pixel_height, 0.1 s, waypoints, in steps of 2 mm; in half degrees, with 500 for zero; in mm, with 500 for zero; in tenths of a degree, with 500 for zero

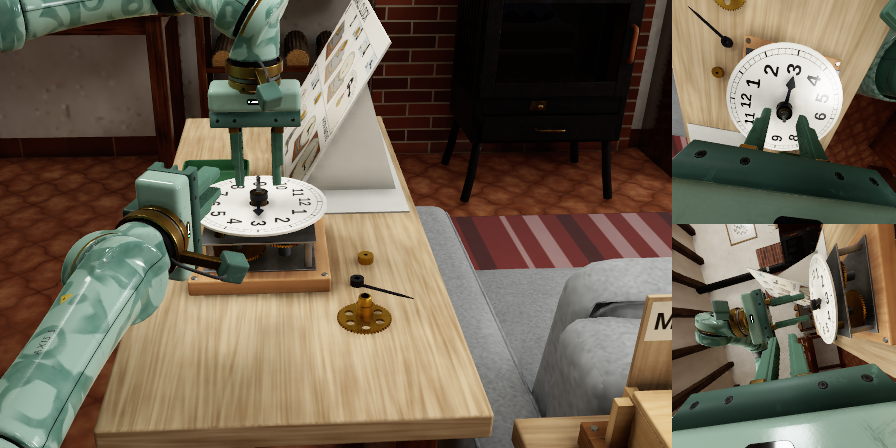R -140 358 794, 26 -1 97, -1 100 1, 14. L -96 398 916, 0 100 1, -100 0 -7, 36. Base. Camera 1304, 1 46 89, 100 -1 0

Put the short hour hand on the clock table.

R207184473499500500500 L257187444500498500500 B500500500
